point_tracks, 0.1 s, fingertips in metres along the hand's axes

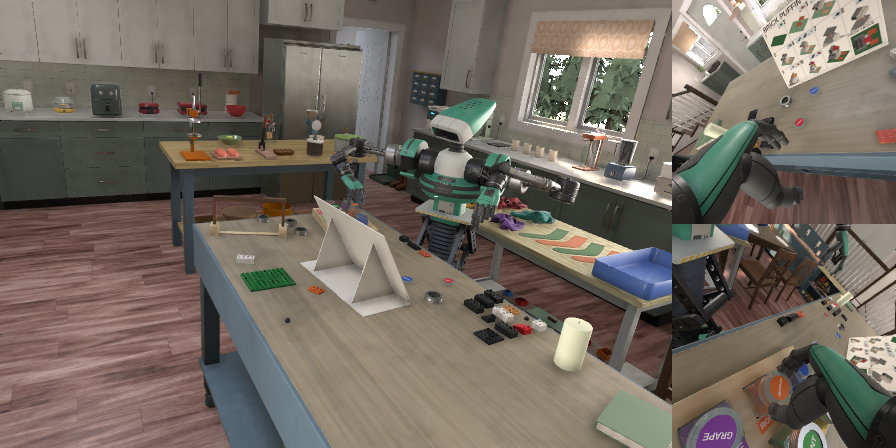R 86 -94 2208, -8 94 35, 74 28 -61, 44, tips 15 18 124, 24 77 126, 7 76 125, -10 43 56, -22 42 51. L 547 -6 1825, -8 93 35, 54 -25 80, 65, tips 15 -7 124, 24 -86 126, 6 -87 125, -10 -41 66, -21 -39 60. Base. Camera 770, 8 -94 -34
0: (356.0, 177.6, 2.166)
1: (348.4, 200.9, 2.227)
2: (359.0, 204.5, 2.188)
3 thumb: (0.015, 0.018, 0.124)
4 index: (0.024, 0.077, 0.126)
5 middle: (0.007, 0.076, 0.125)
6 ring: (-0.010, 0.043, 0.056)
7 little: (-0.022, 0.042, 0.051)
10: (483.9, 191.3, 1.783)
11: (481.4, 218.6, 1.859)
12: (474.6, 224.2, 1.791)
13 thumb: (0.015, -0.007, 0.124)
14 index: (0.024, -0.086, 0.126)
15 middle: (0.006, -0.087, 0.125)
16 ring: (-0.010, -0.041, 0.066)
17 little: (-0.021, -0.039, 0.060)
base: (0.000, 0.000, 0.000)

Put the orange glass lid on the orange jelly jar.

0: (356.1, 178.5, 2.168)
1: (349.8, 202.3, 2.224)
2: (357.8, 205.0, 2.195)
3 thumb: (0.017, 0.040, 0.119)
4 index: (0.023, 0.063, 0.123)
5 middle: (0.006, 0.066, 0.122)
10: (484.0, 191.3, 1.783)
11: (481.4, 218.6, 1.859)
12: (474.6, 224.2, 1.791)
13 thumb: (0.015, -0.006, 0.124)
17 little: (-0.021, -0.039, 0.059)
